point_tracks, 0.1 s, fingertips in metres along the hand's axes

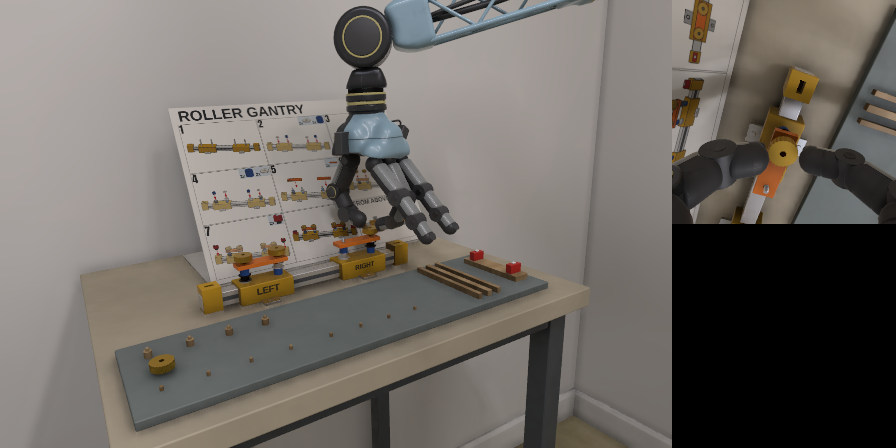R 55 4 765, 5 97 25, 72 13 -68, 23, tips 0 -24 158, 30 124 158, 0 22 160, -30 124 157. Camera 272, -5 -97 -26
0: (367.0, 149.0, 0.736)
1: (359.6, 223.6, 0.780)
2: (380.4, 227.3, 0.750)
3 thumb: (0.000, -0.024, 0.158)
4 index: (0.030, 0.124, 0.158)
5 middle: (0.000, 0.022, 0.160)
6 ring: (-0.030, 0.124, 0.157)

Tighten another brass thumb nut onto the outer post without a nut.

0: (366.8, 149.5, 0.736)
1: (357.2, 225.1, 0.774)
2: (382.3, 226.8, 0.756)
4 index: (0.030, 0.125, 0.157)
6 ring: (-0.030, 0.125, 0.157)
